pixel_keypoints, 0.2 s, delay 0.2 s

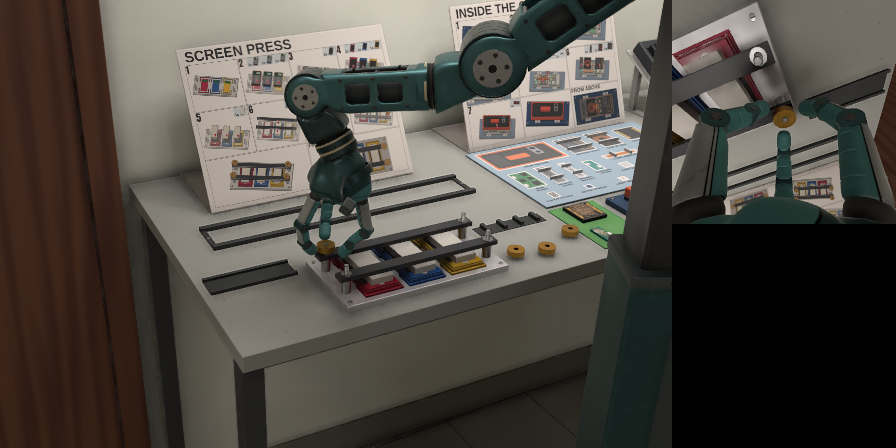R -14 28 1396, -17 84 52, -90 -35 26, 41, tips 0 -28 153, 25 14 152, -25 14 152. Base. Camera 1596, 1 -89 -46

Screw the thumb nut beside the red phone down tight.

R504426500502532502478518498t500510499i490494498m510495498 B500500500
